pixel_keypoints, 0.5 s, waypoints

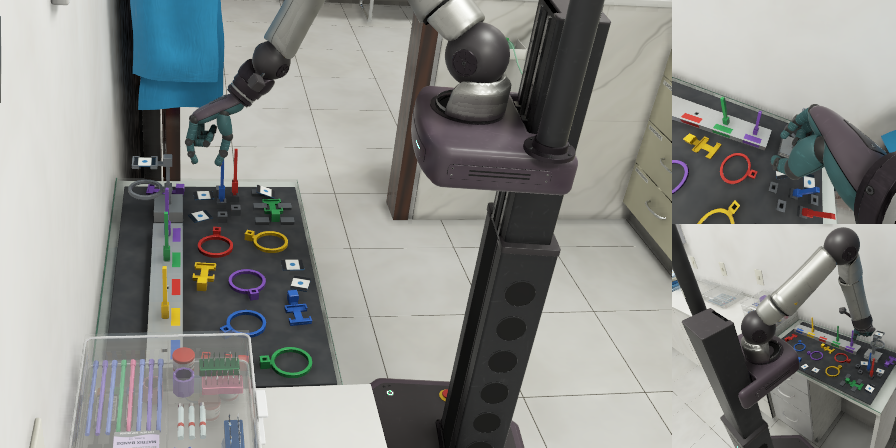R -261 -133 1722, -11 96 24, -99 -8 -12, 18, tips 15 24 124, 15 70 126, 6 43 74, -10 40 66, -22 39 60. Base. Camera 1812, 9 -84 -54

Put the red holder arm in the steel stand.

R404280562407364561392363562t500500500i500500500m500500500r500500500l501500500 B500500500
